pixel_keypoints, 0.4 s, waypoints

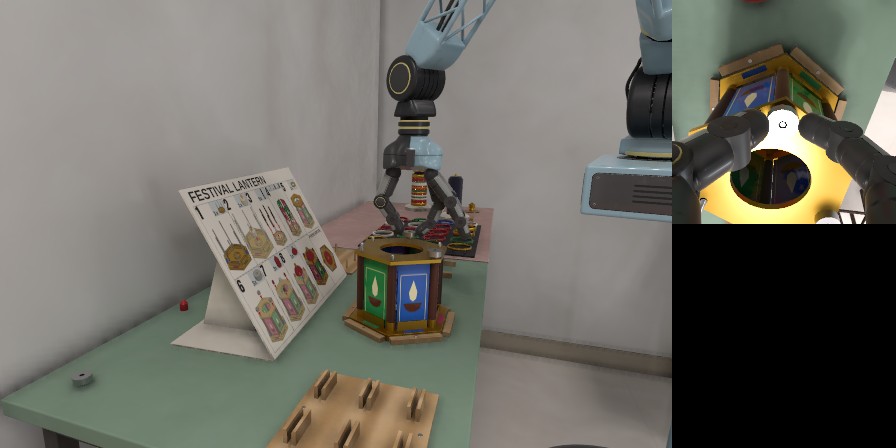R 148 2 870, 0 98 22, 97 5 -23, 20, tips 0 -23 175, 30 104 171, 0 21 178, -30 104 172. Camera 357, 0 -98 -21

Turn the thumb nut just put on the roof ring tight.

R575411501563502481581499521t500496500i500499500m500503500r500500500
